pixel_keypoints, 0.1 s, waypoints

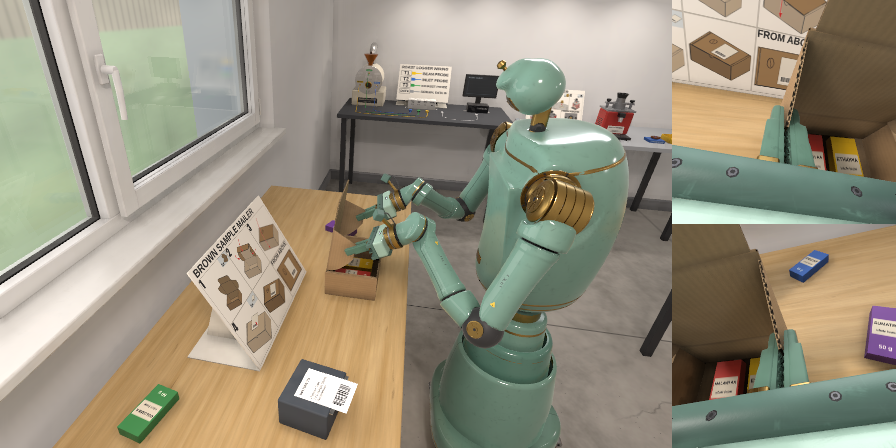R 81 -26 1348, -88 37 29, 9 -48 87, 3. L 41 75 1157, -85 30 43, 27 -45 85, 3. Base. Camera 785, 3 -88 -48

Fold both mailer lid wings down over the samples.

R563490494527500496528493502 L560534534519541515519550508 B500500500
